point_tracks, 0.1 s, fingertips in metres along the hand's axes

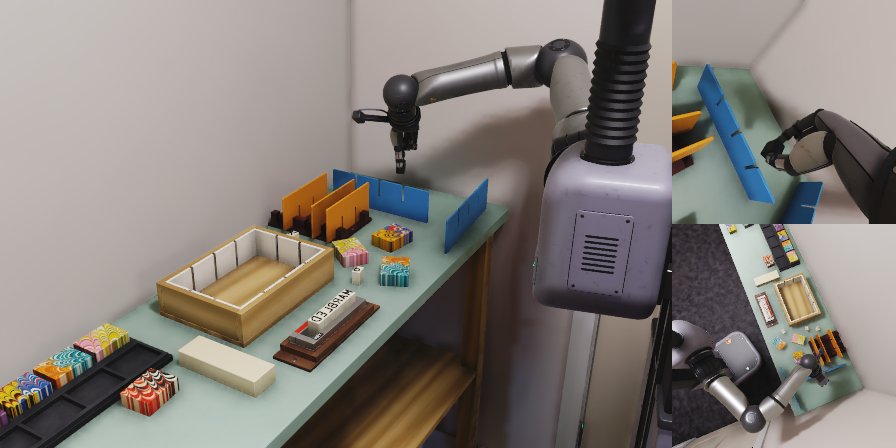R 136 -132 1667, 1 90 44, 23 -43 87, 8, tips 13 26 105, 13 56 105, 5 37 53, -9 35 48. Base. Camera 734, -1 -90 -44
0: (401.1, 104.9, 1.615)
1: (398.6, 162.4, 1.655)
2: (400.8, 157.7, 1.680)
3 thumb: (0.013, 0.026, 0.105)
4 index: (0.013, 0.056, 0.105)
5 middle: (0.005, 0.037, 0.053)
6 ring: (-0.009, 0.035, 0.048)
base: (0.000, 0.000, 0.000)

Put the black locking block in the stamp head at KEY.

0: (389.3, 116.6, 1.538)
1: (388.3, 176.0, 1.582)
2: (388.1, 172.2, 1.600)
3 thumb: (0.013, 0.038, 0.102)
4 index: (0.015, 0.044, 0.102)
